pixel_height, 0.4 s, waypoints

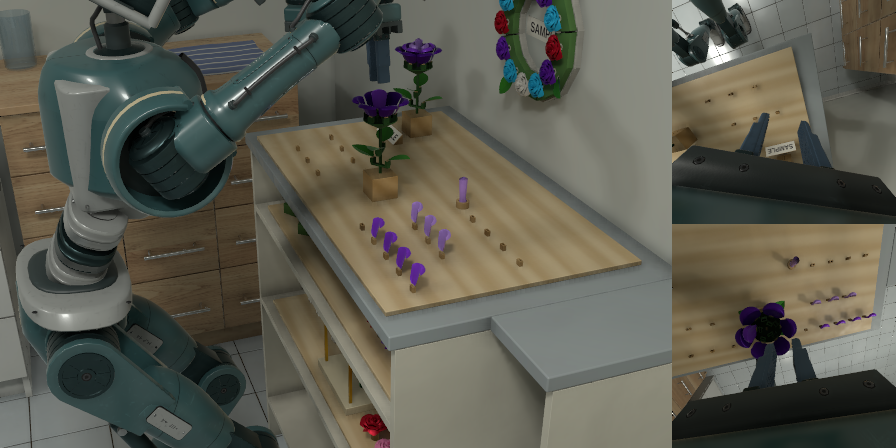R 67 467 1493, 6 99 -15, 36 -16 -92, 23. L -76 534 1815, 1 100 0, 19 0 98, 41. Base. Camera 713, -1 45 89, 100 2 0

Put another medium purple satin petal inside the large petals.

R380116205514422512500 L303059179
